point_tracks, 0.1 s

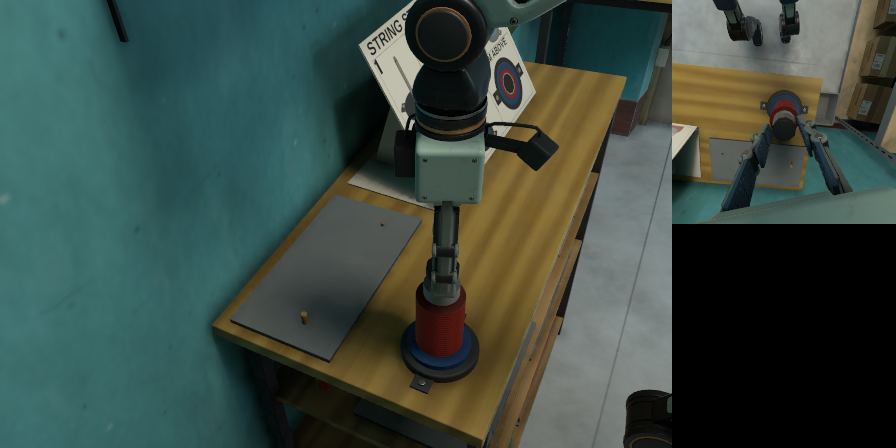R 120 42 673, 9 75 66, -14 67 -73, 46. Camera 643, -9 -75 -66
0: (446.7, 175.1, 0.593)
1: (443.0, 240.8, 0.697)
2: (442.5, 283.0, 0.649)

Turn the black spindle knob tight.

0: (445.4, 175.1, 0.594)
1: (432.1, 241.5, 0.698)
2: (451.7, 282.4, 0.648)
